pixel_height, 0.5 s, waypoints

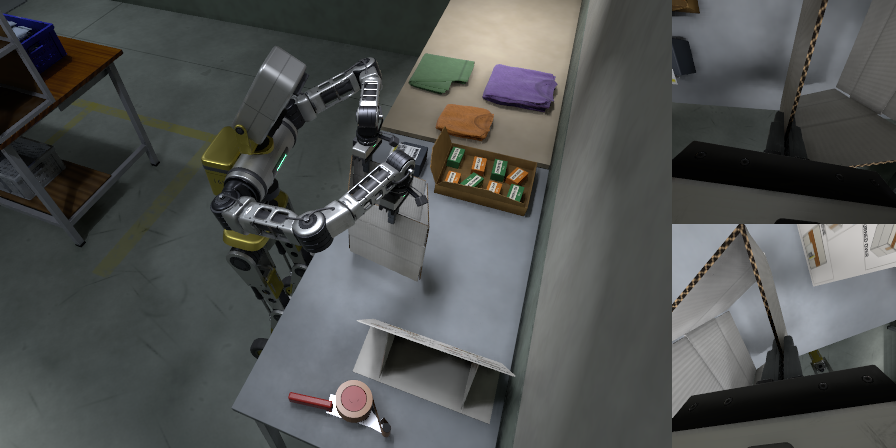R 123 1055 875, -5 100 -5, -52 -7 -85, 3. L 58 1065 1101, 0 100 1, -52 1 -85, 3. Base. Camera 1411, -3 77 63, 100 4 0

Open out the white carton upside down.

R389217356497502500497 L369167348499502501497 B500500500
